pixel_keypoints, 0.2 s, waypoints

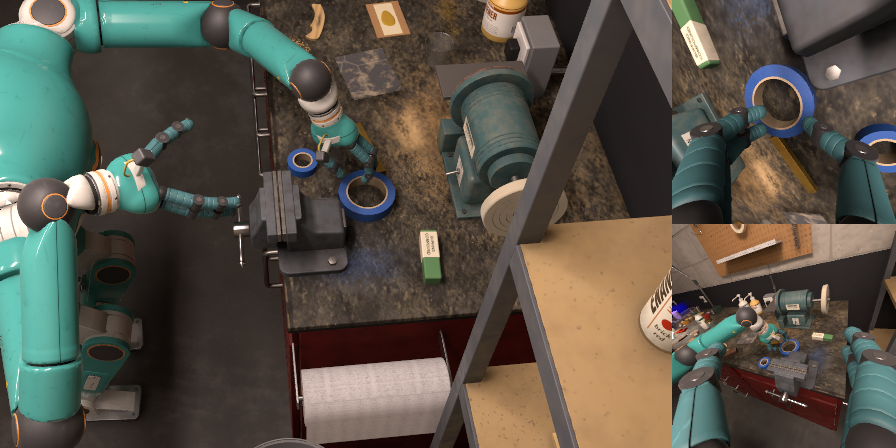R -189 -84 1168, 79 -26 56, 48 82 -30, 126, tips 0 -75 146, 12 74 147, -12 74 147. L 33 -100 1552, 33 64 70, -89 -5 46, 39, tips 0 29 146, 12 -27 147, -12 -27 147. Camera 2060, 3 -57 -82

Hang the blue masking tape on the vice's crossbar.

R294442500 L489354501498420500522421502t500499500i500500500m500500499
